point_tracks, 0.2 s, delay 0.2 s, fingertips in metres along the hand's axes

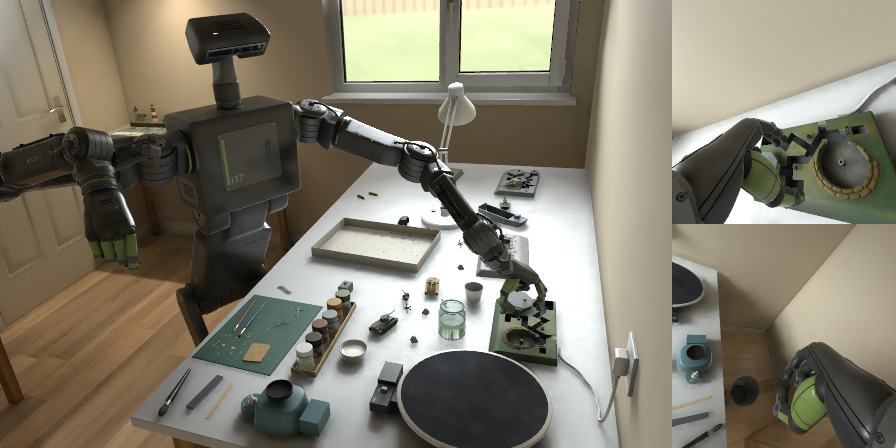R -358 75 950, 7 91 41, 47 34 -82, 4, tips 17 33 106, 18 59 108, 6 44 65, -10 42 57, -22 41 52. L 450 201 1324, 7 91 42, -99 12 -10, 73, tips 15 -3 124, 24 -90 126, 7 -91 126, -10 -41 65, -22 -40 59. Base. Camera 1567, -7 -91 -41
0: (114.3, 202.5, 0.900)
1: (129.3, 263.1, 0.959)
2: (131.4, 268.5, 0.940)
3 thumb: (0.017, 0.033, 0.106)
4 index: (0.018, 0.059, 0.108)
5 middle: (0.006, 0.044, 0.065)
6 ring: (-0.010, 0.042, 0.057)
7 little: (-0.022, 0.041, 0.052)
10: (523.4, 262.5, 1.274)
11: (501.5, 308.1, 1.319)
12: (537.6, 303.0, 1.328)
13 thumb: (0.015, -0.003, 0.124)
14 index: (0.024, -0.090, 0.126)
15 middle: (0.007, -0.091, 0.126)
16 ring: (-0.010, -0.041, 0.065)
17 little: (-0.022, -0.040, 0.059)
base: (0.000, 0.000, 0.000)

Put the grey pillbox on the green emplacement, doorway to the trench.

0: (114.3, 202.1, 0.901)
1: (129.4, 263.2, 0.958)
2: (131.3, 267.8, 0.942)
3 thumb: (0.017, 0.036, 0.104)
4 index: (0.019, 0.055, 0.106)
6 ring: (-0.011, 0.042, 0.057)
7 little: (-0.021, 0.041, 0.052)
10: (523.3, 263.7, 1.271)
11: (501.2, 309.2, 1.317)
12: (537.7, 304.4, 1.325)
14 index: (0.024, -0.091, 0.126)
16 ring: (-0.010, -0.040, 0.066)
17 little: (-0.021, -0.039, 0.060)
